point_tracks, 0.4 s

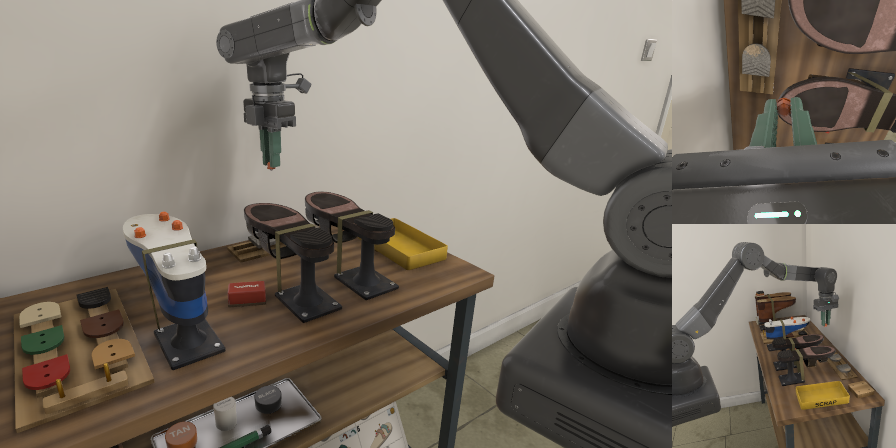R -134 -132 935, 0 93 37, 71 27 -65, 14. Base. Camera 452, 1 -93 -37
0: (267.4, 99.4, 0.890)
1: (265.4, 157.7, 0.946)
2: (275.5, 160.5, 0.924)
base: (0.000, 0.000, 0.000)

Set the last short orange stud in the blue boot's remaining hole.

0: (219.3, 103.8, 0.824)
1: (219.2, 166.9, 0.875)
2: (230.9, 168.7, 0.863)
